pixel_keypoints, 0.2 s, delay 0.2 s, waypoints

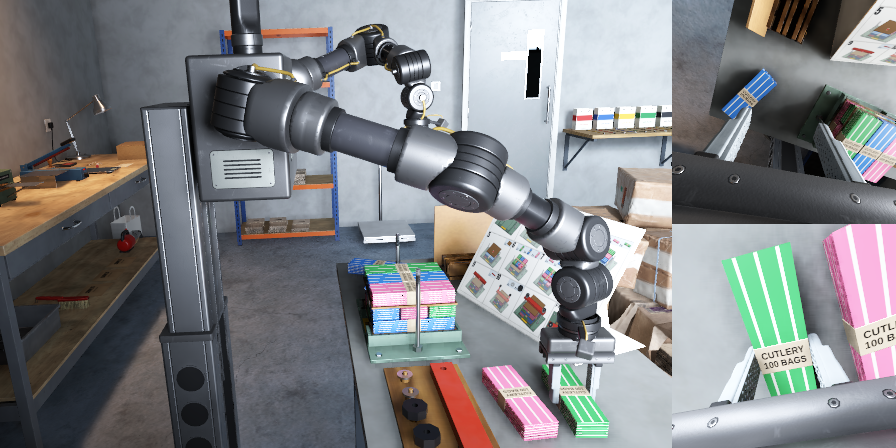R 417 301 961, 4 96 26, -100 2 5, 51. L 219 -132 1483, 3 96 27, 22 25 -94, 70. Base. Camera 583, -3 -96 -27

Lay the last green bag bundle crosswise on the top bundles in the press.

R739654498753746498715746498 L579360500 B500500500
